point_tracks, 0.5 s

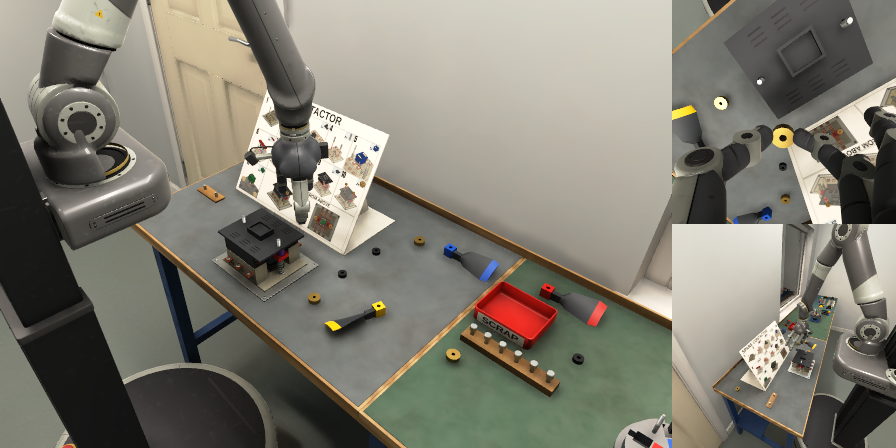R -78 -35 1164, 1 80 60, -16 -59 79, 21, tips 0 -24 175, 30 95 176, 0 20 177, -30 94 176. Base. Camera 831, -1 -80 -60
0: (295.7, 158.8, 1.091)
1: (300.0, 212.4, 1.148)
2: (297.9, 201.7, 1.180)
3: (0.000, -0.024, 0.175)
4: (0.030, 0.095, 0.176)
5: (0.000, 0.020, 0.177)
6: (-0.030, 0.094, 0.176)
base: (0.000, 0.000, 0.000)

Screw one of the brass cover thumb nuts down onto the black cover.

0: (295.6, 158.7, 1.091)
1: (299.5, 210.3, 1.154)
2: (298.2, 203.5, 1.174)
3: (0.000, -0.014, 0.171)
5: (0.000, 0.004, 0.171)
base: (-0.051, 0.000, 0.000)
